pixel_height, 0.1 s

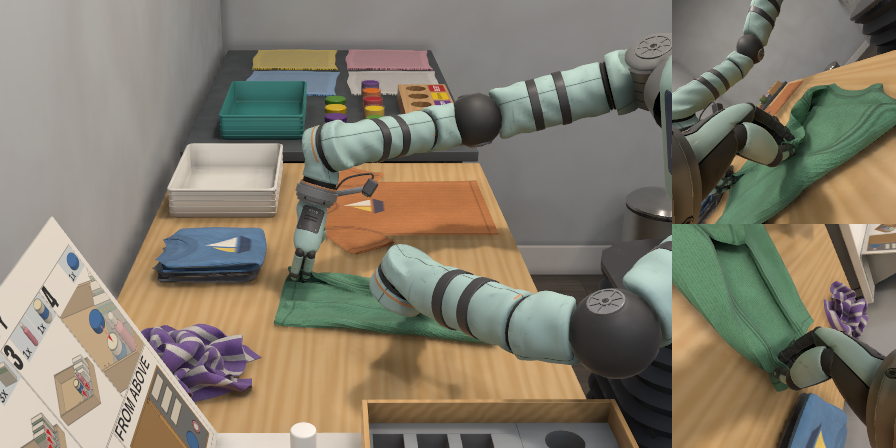R -50 637 1288, -16 93 34, -25 29 -92, 0, tips 11 37 102, 18 48 105, 3 49 105. L 128 632 1164, 7 91 40, -16 41 -90, 0, tips 12 -36 102, 18 -48 105, 4 -49 104. Base. Camera 662, 0 40 92, 100 0 0

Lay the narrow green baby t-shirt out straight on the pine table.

R303269026500500500518t502485503i499507501m500506500 L422304030500500500518t501514503i499492501m500495501 B500500500
